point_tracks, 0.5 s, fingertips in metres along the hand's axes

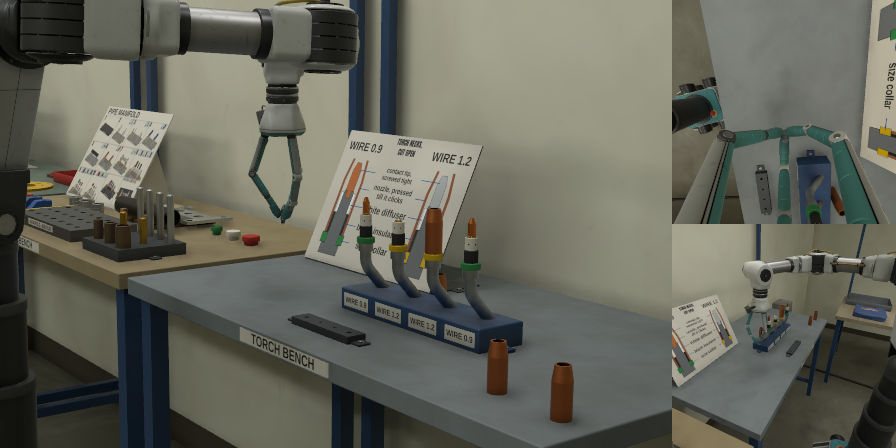R -99 -22 2067, 0 98 17, 100 0 3, 5, tips 0 -8 198, 8 5 199, -8 5 199. Base. Camera 482, 1 -99 -17
0: (281.6, 146.8, 2.046)
1: (275.1, 211.0, 2.066)
2: (288.8, 211.0, 2.067)
3 thumb: (0.000, -0.008, 0.198)
4 index: (0.008, 0.005, 0.199)
5 middle: (-0.008, 0.005, 0.199)
base: (0.000, 0.000, 0.000)

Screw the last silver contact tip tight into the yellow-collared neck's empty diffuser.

0: (338.4, 117.0, 1.936)
1: (330.1, 185.6, 1.951)
2: (345.8, 184.9, 1.961)
3 thumb: (0.000, 0.007, 0.193)
4 index: (-0.011, -0.006, 0.190)
5 middle: (0.011, -0.006, 0.190)
